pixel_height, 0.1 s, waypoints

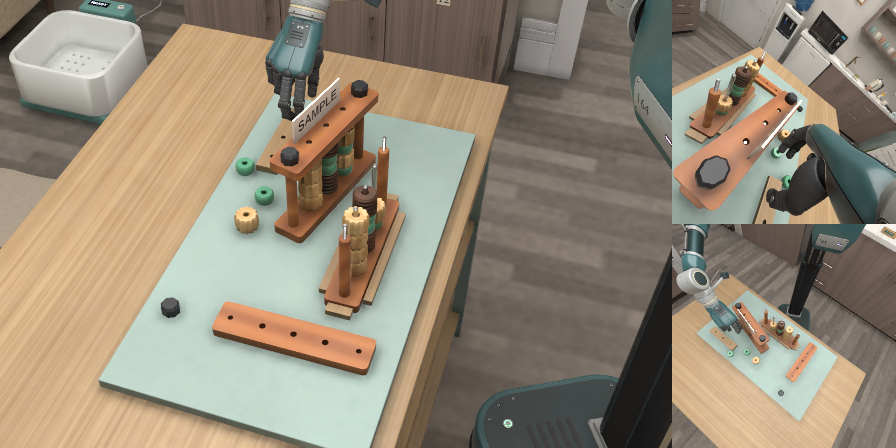R -55 898 1143, 0 100 0, -38 0 -93, 53, tips 15 13 124, 24 81 125, 6 81 126, -10 40 66, -21 39 59. Base. Camera 1064, 0 72 69, 100 0 0

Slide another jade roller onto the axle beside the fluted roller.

R272135137500464500499t500500500i500500500m500500500r500500500l500500500 B500500500
